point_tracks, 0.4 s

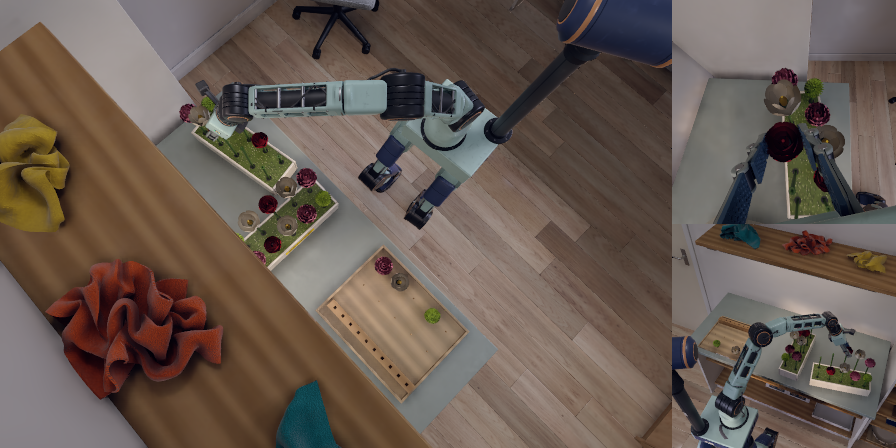R -340 -277 1043, -45 -6 89, 44 -88 17, 46. Base. Camera 1260, 0 -18 -98
0: (223.5, 117.4, 0.937)
1: (210.1, 135.6, 1.038)
2: (221.5, 116.3, 1.049)
base: (0.000, 0.000, 0.000)

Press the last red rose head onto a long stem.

0: (224.6, 119.3, 0.947)
1: (212.1, 135.7, 1.049)
2: (221.7, 119.3, 1.058)
